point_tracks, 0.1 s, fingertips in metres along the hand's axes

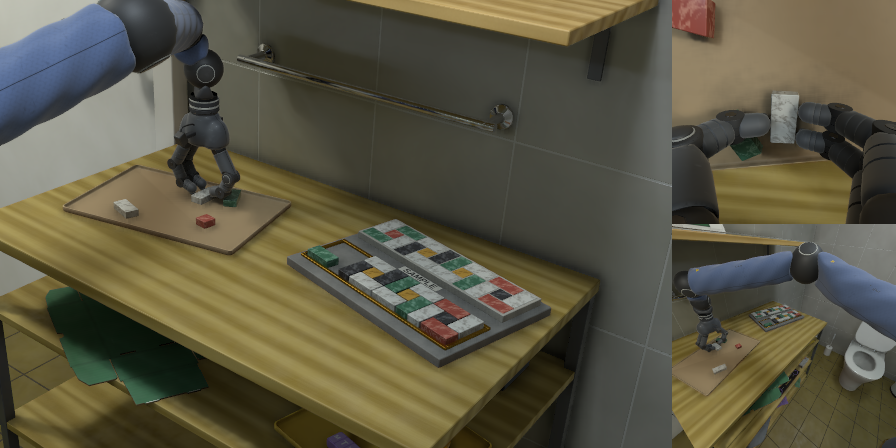R -270 -65 1849, -5 89 44, -83 -29 48, 26, tips 0 -25 159, 15 23 160, -15 24 161. Base. Camera 793, 5 -90 -44
0: (203.7, 136.9, 1.796)
1: (212.9, 194.4, 1.838)
2: (196.0, 188.4, 1.860)
3 thumb: (0.000, -0.025, 0.159)
4 index: (0.015, 0.023, 0.160)
5 middle: (-0.015, 0.024, 0.161)
base: (0.000, 0.000, 0.000)

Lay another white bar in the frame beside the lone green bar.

0: (203.7, 137.0, 1.796)
1: (211.8, 194.0, 1.839)
2: (197.1, 188.8, 1.858)
3 thumb: (0.000, -0.019, 0.159)
4 index: (0.015, 0.018, 0.160)
5 middle: (-0.015, 0.019, 0.161)
